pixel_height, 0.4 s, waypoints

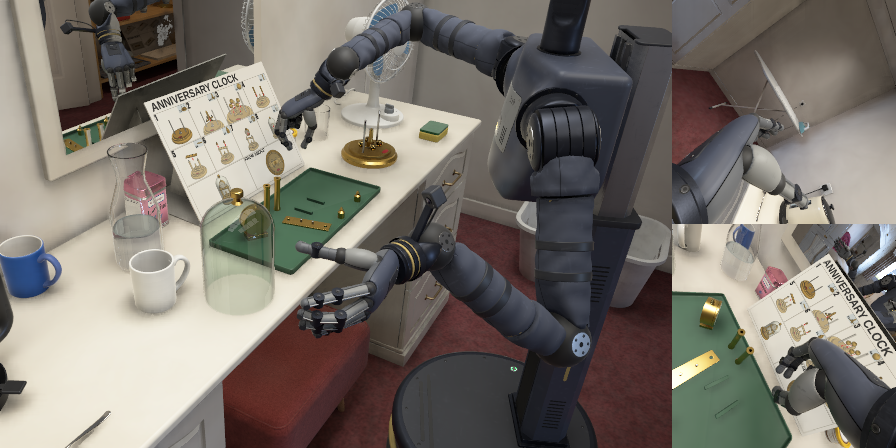R -63 610 1412, 1 100 4, -100 1 -8, 19, tips 15 30 123, 23 63 124, 6 63 124, -10 40 65, -21 39 59. L -13 472 671, -99 -12 -12, -10 -10 99, 96, tips 15 12 123, 21 -106 124, 4 -106 125, -13 -107 122, -28 -104 102. Camera 762, 3 51 86, 100 -5 0

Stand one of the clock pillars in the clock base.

R277163126495500501506t499497502i501504501m500504502r500500501l500500501 L306275290
